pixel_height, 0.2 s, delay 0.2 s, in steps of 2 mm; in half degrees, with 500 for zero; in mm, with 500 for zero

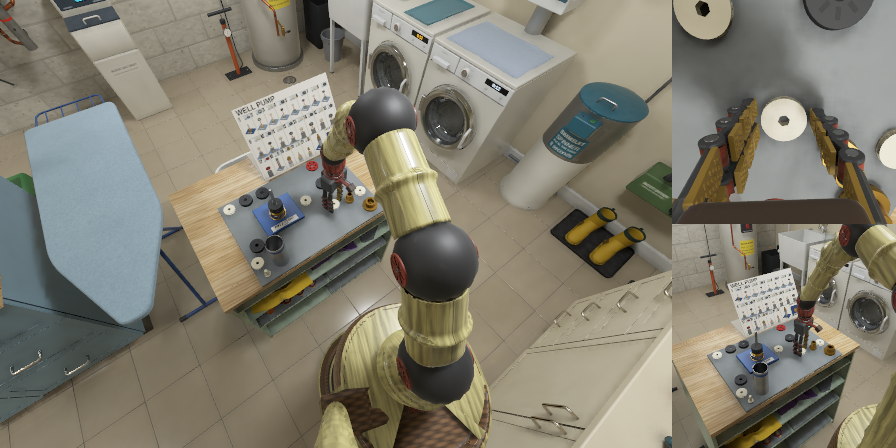R -6 899 611, 0 100 1, 64 0 77, 52. Camera 1732, 0 87 49, 100 0 0

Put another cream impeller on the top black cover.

R333201417500500500482
